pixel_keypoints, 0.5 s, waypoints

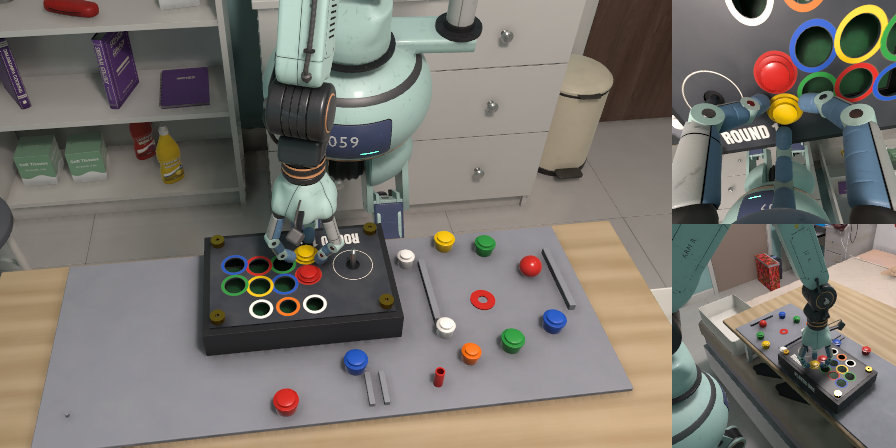R -45 37 999, -1 71 70, -81 -41 41, 34, tips 0 -24 147, 22 12 147, -23 13 147. Base. Camera 1583, 1 -71 -70

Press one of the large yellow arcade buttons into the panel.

R464437498483541496449514500t500494500i505503500m497501500
